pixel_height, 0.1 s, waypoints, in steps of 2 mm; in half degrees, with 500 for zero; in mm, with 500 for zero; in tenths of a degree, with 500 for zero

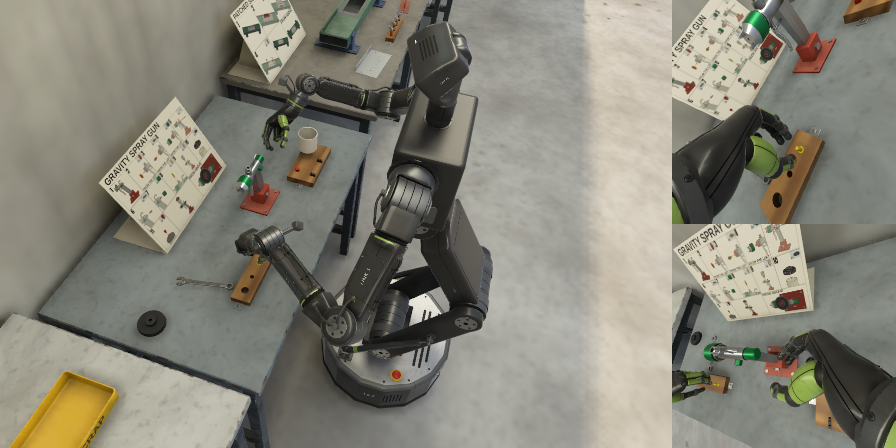R -134 1098 1234, 0 52 -86, -83 48 29, 36, tips 15 21 124, 24 72 125, 6 72 125, -10 40 66, -22 39 59. L -165 1211 870, -1 100 0, 60 1 -80, 22, tips 15 -28 124, 24 -65 125, 6 -66 126, -10 -40 67, -22 -39 59. Base. Camera 2042, 4 77 64, 100 -6 0

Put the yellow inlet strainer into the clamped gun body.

R278142474519487514499t499500500i500499500m500499500r500500499l500500500 L256254416500500501499t500499500i500501500m500501500r500500499l500500500 B500500500
